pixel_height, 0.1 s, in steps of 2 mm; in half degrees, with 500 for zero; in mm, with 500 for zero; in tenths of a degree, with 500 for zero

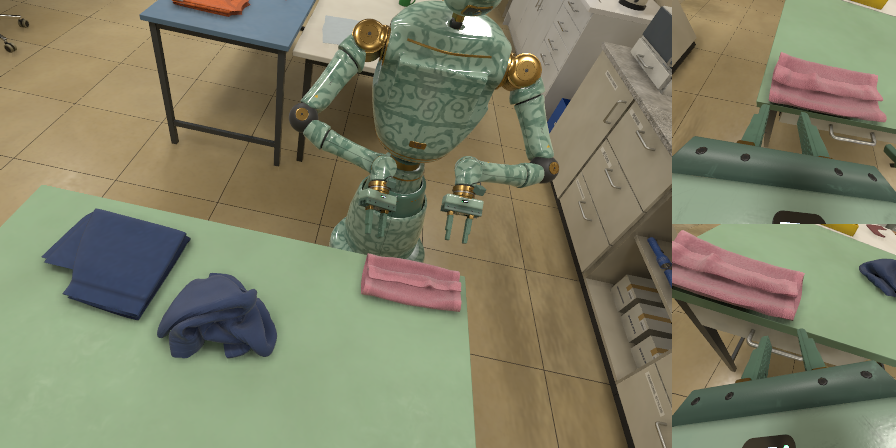R 248 916 813, -6 51 -86, -90 -39 -17, 37. L 482 872 781, -13 58 -80, -99 2 16, 40. Base. Camera 1756, 10 74 67, 99 -14 0

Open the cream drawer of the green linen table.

R372233414499490511500 L455237442 B500500500
